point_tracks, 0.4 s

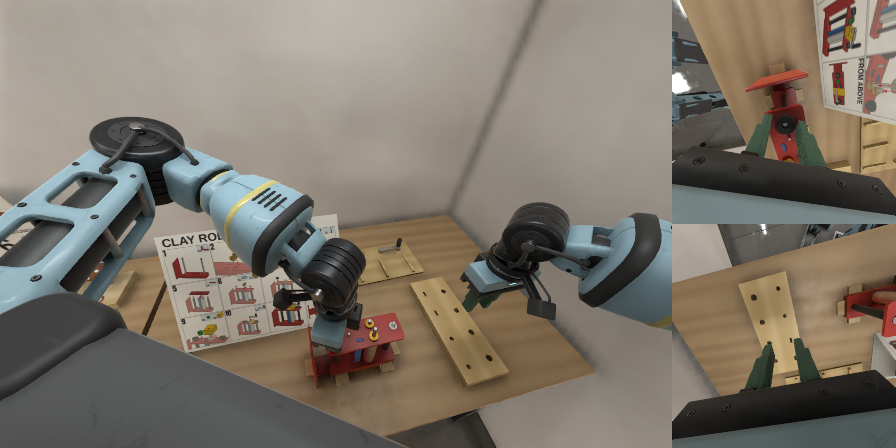R 297 167 474, -1 75 66, -98 14 -17, 28. L -1 220 445, 1 75 67, 25 -65 72, 33. Base. Camera 618, 0 -76 -65
0: (504.2, 266.9, 0.395)
1: (485.5, 299.9, 0.478)
2: (465.5, 304.4, 0.470)
10: (333.8, 303.0, 0.365)
11: (337.6, 320.8, 0.465)
12: (330.9, 347.7, 0.426)
base: (0.000, 0.000, 0.000)

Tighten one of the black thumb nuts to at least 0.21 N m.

10: (334.1, 302.5, 0.366)
11: (331.3, 320.8, 0.465)
12: (337.9, 347.6, 0.426)
